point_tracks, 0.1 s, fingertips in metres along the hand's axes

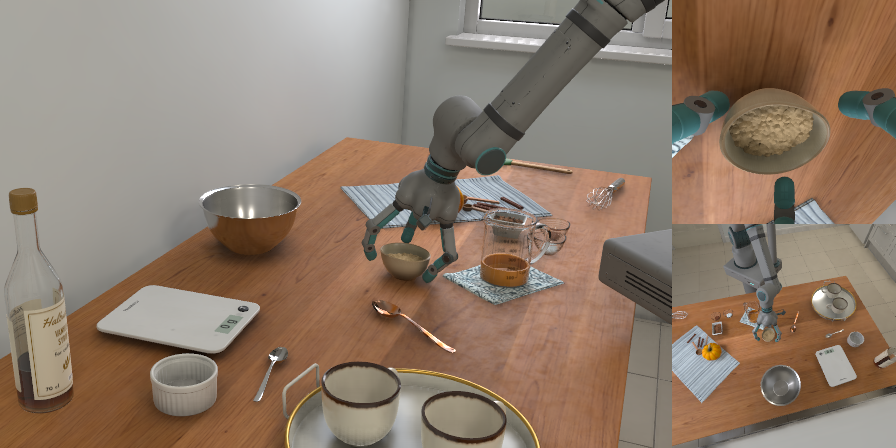R 125 55 1508, -30 78 55, -70 -57 43, 107, tips 0 -64 179, 55 32 179, -55 32 178. Camera 636, 3 -93 -36
0: (425.6, 201.3, 1.442)
1: (427.9, 272.9, 1.481)
2: (377.5, 232.8, 1.535)
3 thumb: (0.000, -0.064, 0.179)
4 index: (0.055, 0.032, 0.179)
5 middle: (-0.055, 0.032, 0.178)

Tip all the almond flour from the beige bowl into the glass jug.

0: (425.4, 202.5, 1.444)
1: (427.5, 274.0, 1.482)
2: (377.3, 233.7, 1.537)
4 index: (0.055, 0.032, 0.178)
